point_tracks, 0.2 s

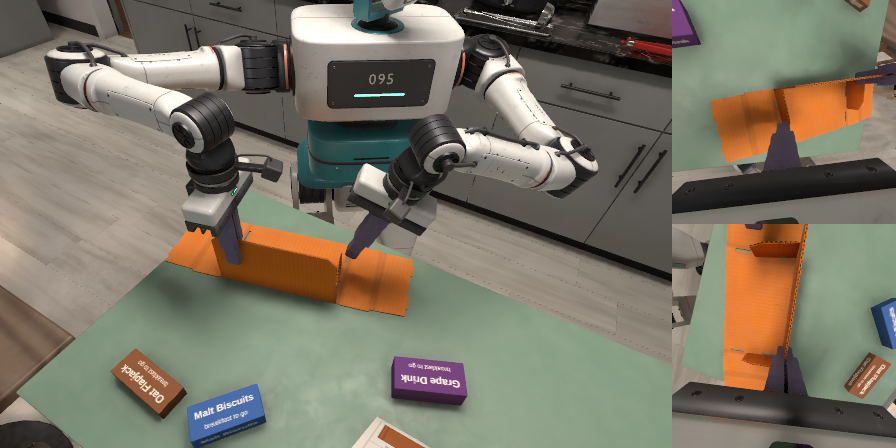R -175 53 683, -3 70 71, -25 69 -68, 2. L 32 46 705, -39 58 71, -89 -43 -14, 0. Base. Camera 608, 2 -70 -71
0: (221.8, 202.9, 0.597)
1: (236.9, 249.1, 0.690)
2: (231.6, 258.6, 0.675)
10: (385.2, 207.4, 0.620)
11: (347.8, 246.1, 0.703)
12: (357.7, 250.8, 0.706)
base: (0.000, 0.000, 0.000)

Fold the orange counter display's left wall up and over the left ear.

0: (222.0, 202.8, 0.597)
1: (236.7, 249.7, 0.689)
2: (231.8, 258.2, 0.676)
10: (416.5, 211.8, 0.611)
11: (379.1, 252.1, 0.697)
12: (389.5, 256.5, 0.699)
